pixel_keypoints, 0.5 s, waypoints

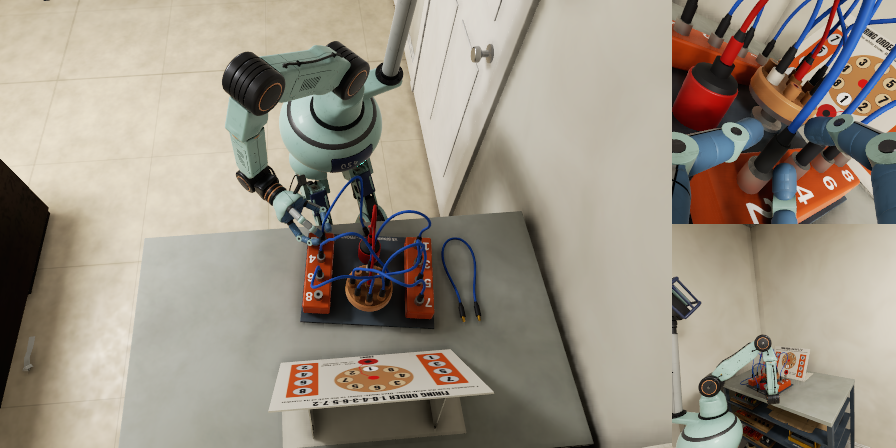R -41 24 1261, 73 63 -28, -68 60 -43, 33, tips 0 -25 147, 22 12 147, -20 12 147. Base. Camera 1213, 0 -49 -87

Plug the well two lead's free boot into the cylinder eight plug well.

R445460502483495502471511505t500502500i498500500m499499500 B500500500
